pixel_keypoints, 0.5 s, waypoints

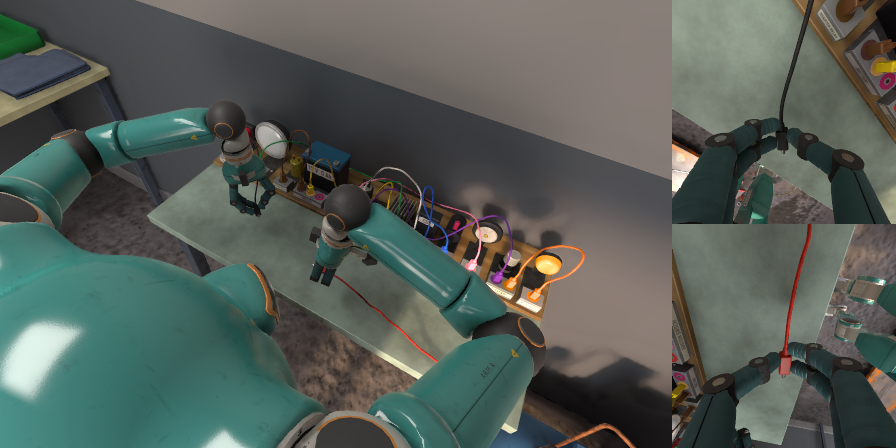R -22 92 739, -17 50 85, -33 79 -53, 7, tips 0 -11 144, 12 11 146, -12 13 146. L -190 -45 846, 7 64 76, 98 -19 7, 7, tips 0 11 144, 12 -12 146, -12 -14 146. Base. Camera 729, 5 -63 -77

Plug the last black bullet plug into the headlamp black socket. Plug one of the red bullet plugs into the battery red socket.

R494521514483530521484543535t500511496i500491497m500489496 L377414490409456502401457510t500493497i500505498m500507498 B500500500
